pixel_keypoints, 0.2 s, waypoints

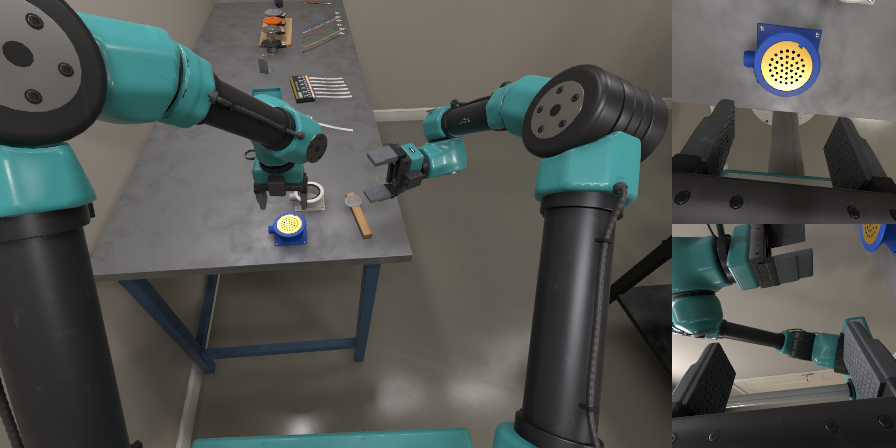R 82 -100 724, -92 30 -27, -1 65 76, 94. L -113 -52 726, 0 65 76, 100 0 0, 78. Camera 648, 0 -65 -76

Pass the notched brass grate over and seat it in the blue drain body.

R583409500539398500534458500 L439391488473460488421459489
